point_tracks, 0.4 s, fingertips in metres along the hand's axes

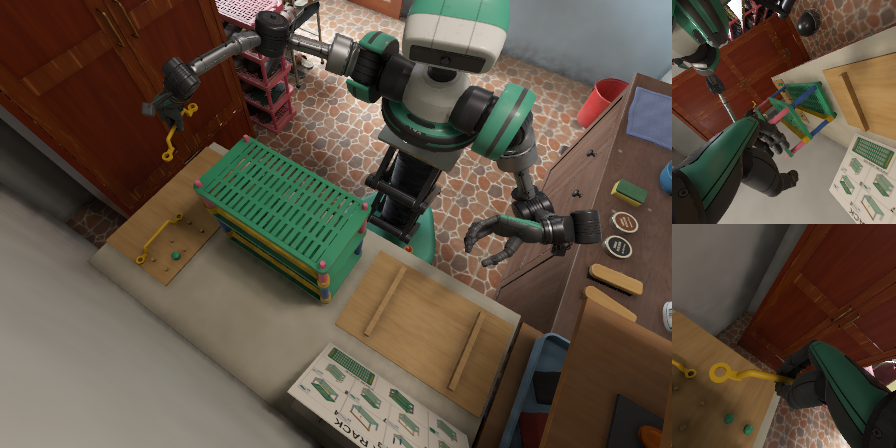R -447 -277 930, 0 47 88, -86 -45 24, 0, tips 15 42 123, 23 52 125, 6 51 124, -10 43 56, -22 41 51. L 330 70 760, -79 61 -7, 52 60 -61, 34, tips 15 -22 124, 21 -71 125, 4 -71 125, -13 -72 121, -27 -74 109. Base. Camera 1820, 1 -46 -89
0: (157.4, 90.5, 0.824)
1: (180.1, 126.8, 0.927)
2: (174.8, 124.1, 0.932)
3 thumb: (0.015, 0.042, 0.123)
4 index: (0.023, 0.052, 0.125)
5 middle: (0.006, 0.051, 0.124)
6 ring: (-0.010, 0.043, 0.056)
7 little: (-0.022, 0.041, 0.051)
10: (515.9, 221.7, 0.769)
11: (486.5, 261.1, 0.744)
12: (468.3, 245.9, 0.777)
13 thumb: (0.015, -0.022, 0.124)
14 index: (0.021, -0.071, 0.125)
15 middle: (0.004, -0.071, 0.125)
16 ring: (-0.013, -0.072, 0.121)
17 little: (-0.027, -0.074, 0.109)
base: (0.000, 0.000, 0.000)

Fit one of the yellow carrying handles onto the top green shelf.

0: (170.4, 88.4, 0.756)
1: (195.1, 126.7, 0.861)
2: (187.8, 126.1, 0.862)
3 thumb: (0.016, 0.047, 0.121)
4 index: (0.022, 0.050, 0.123)
5 middle: (0.006, 0.049, 0.123)
7 little: (-0.021, 0.041, 0.052)
10: (515.9, 221.8, 0.769)
11: (486.5, 261.1, 0.744)
12: (468.3, 246.0, 0.777)
13 thumb: (0.016, -0.022, 0.124)
14 index: (0.021, -0.072, 0.125)
17 little: (-0.027, -0.073, 0.109)
